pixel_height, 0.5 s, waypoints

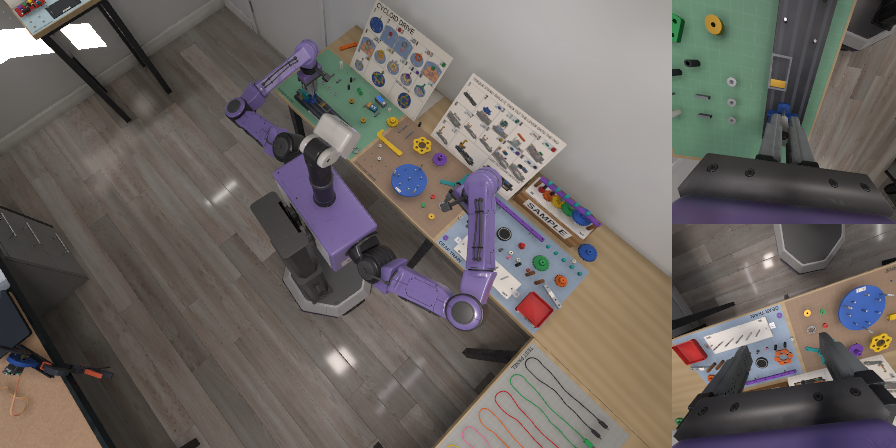R 357 1084 393, 0 100 0, -57 0 82, 94. L -146 1270 1023, 0 100 0, -74 0 -67, 13. Base. Camera 1374, -3 95 31, 100 4 0

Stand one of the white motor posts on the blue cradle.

R459210290 L312095062500500500510
